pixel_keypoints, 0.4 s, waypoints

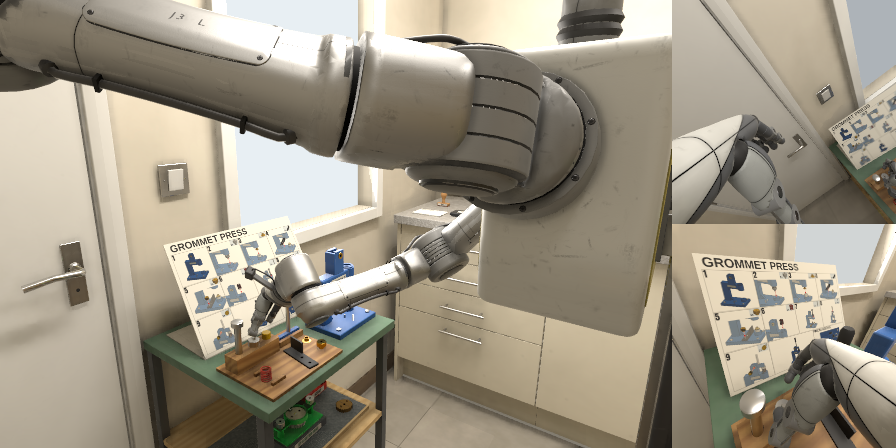R -199 243 985, -50 85 19, -4 -24 97, 23, tips 15 24 122, 17 78 124, 7 47 81, -11 43 71. L -295 -264 644, 1 97 24, 77 14 -62, 104, tips 9 10 133, 25 -112 135, 6 -113 135, -11 -113 131. Camera 1342, -1 -97 -24

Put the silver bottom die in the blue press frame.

R440615510415682510418668509t500500500i500500500m500500500r500500500 L300127500330236500291250500
